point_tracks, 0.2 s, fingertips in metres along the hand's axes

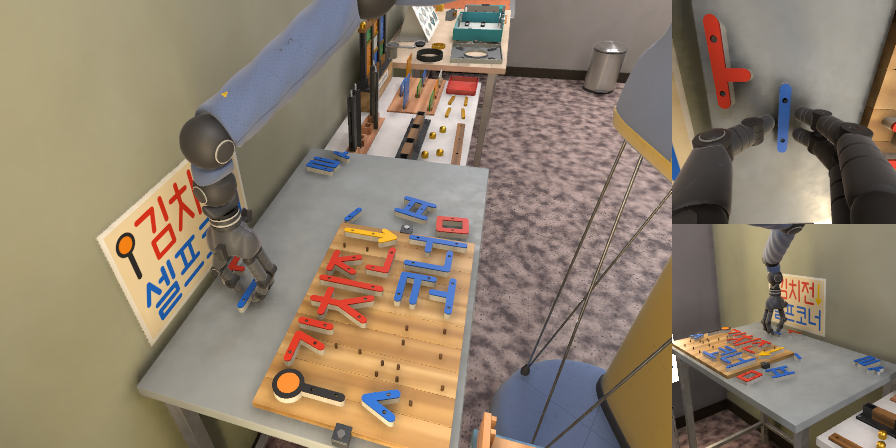R -190 138 962, 11 79 61, 94 11 -31, 25, tips 0 -24 177, 15 23 178, -15 23 178. Base. Camera 724, -5 -78 -62
0: (233.6, 244.6, 0.889)
1: (238.2, 285.0, 0.969)
2: (256.4, 288.1, 0.955)
3 thumb: (0.000, -0.024, 0.177)
4 index: (0.015, 0.023, 0.178)
5 middle: (-0.015, 0.023, 0.178)
base: (0.000, 0.000, 0.000)

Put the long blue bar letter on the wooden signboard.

0: (233.8, 245.5, 0.890)
1: (238.2, 285.8, 0.970)
2: (256.5, 289.0, 0.956)
3 thumb: (0.000, -0.025, 0.177)
